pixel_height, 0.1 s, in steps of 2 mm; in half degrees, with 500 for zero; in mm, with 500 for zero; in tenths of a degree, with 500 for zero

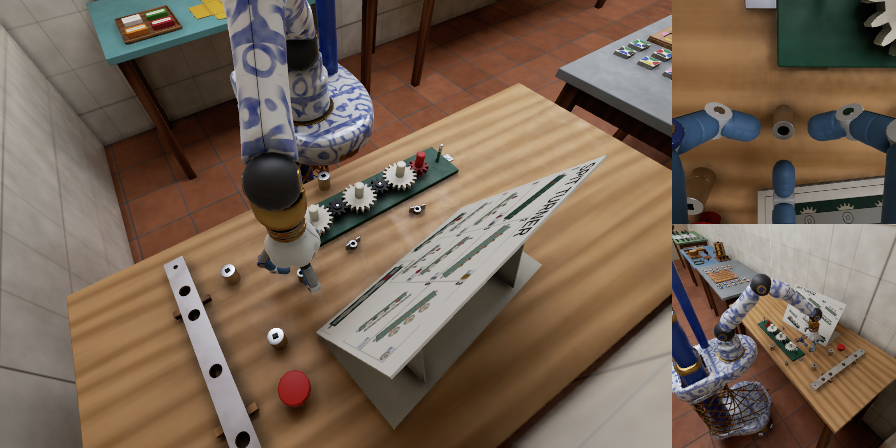R -92 546 271, 1 100 0, 100 -1 3, 39, tips 0 -27 132, 24 14 133, -24 13 133. Base. Camera 1423, -4 82 57, 100 5 0

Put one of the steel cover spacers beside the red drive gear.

R300271436500501500494t500505500i496498500m504498500 B500500500
